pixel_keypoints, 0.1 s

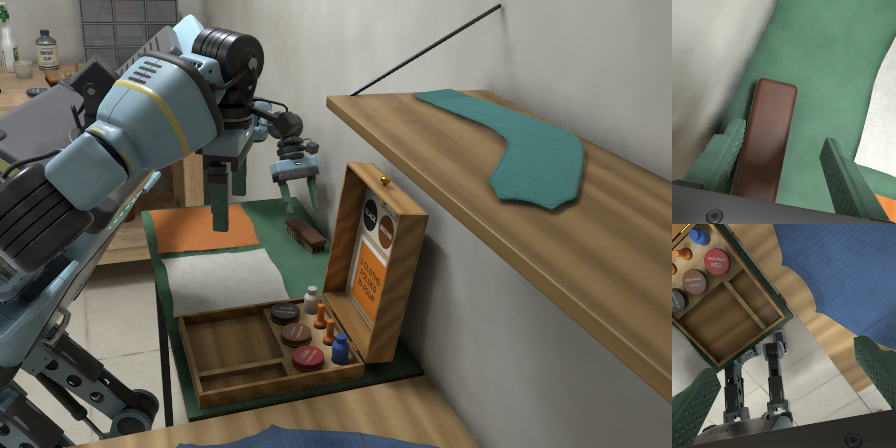R -151 -28 941, -6 89 45, -7 44 -89, 110. L -84 -43 1654, 21 98 0, -86 18 -48, 62. Base. Camera 799, 6 -89 -44

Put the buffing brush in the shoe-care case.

R393349500 L456403503451477503480469503
